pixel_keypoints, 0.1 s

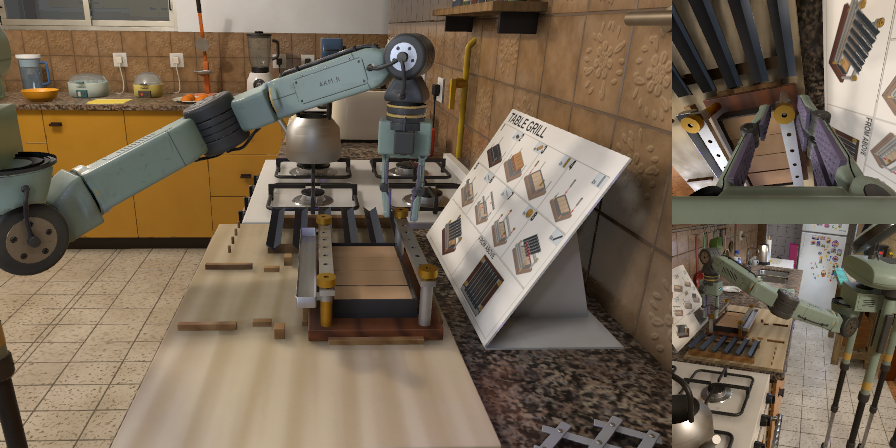R 111 -30 936, -1 94 34, 99 6 -13, 33. Base. Camera 401, 1 -94 -34

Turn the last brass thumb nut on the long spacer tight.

R567368501550475486577470515 B500500500
